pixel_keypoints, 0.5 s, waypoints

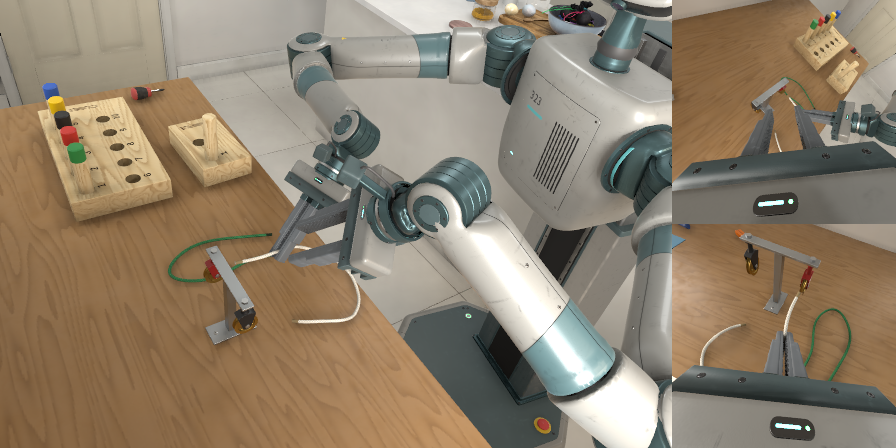R -104 54 998, -54 84 4, -74 -50 44, 5. L -45 27 760, -63 21 75, 17 -90 39, 40. Base. Camera 781, 10 -74 -66

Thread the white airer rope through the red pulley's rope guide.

R470461492439546494431538491 L480505526435507523433566529 B500500500
